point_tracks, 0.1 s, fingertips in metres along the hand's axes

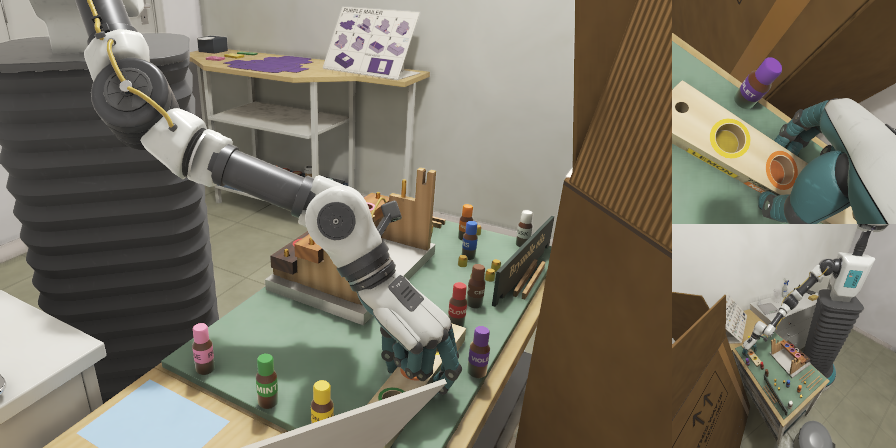R 100 187 719, 0 90 44, 84 23 -49, 43, tips 15 17 125, 24 75 125, 6 75 125, -10 40 66, -22 39 60. Base. Camera 513, 0 -90 -43
0: (420.2, 290.4, 0.667)
1: (392.1, 362.6, 0.734)
2: (437.6, 380.5, 0.704)
3 thumb: (0.015, 0.017, 0.125)
4 index: (0.024, 0.075, 0.125)
5 middle: (0.006, 0.075, 0.125)
6 ring: (-0.010, 0.040, 0.066)
7 little: (-0.022, 0.039, 0.060)
base: (0.000, 0.000, 0.000)

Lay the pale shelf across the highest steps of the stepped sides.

0: (419.8, 290.7, 0.668)
1: (397.5, 365.0, 0.731)
2: (431.2, 378.2, 0.709)
3 thumb: (0.015, 0.019, 0.124)
4 index: (0.024, 0.072, 0.126)
5 middle: (0.006, 0.072, 0.125)
6 ring: (-0.010, 0.040, 0.065)
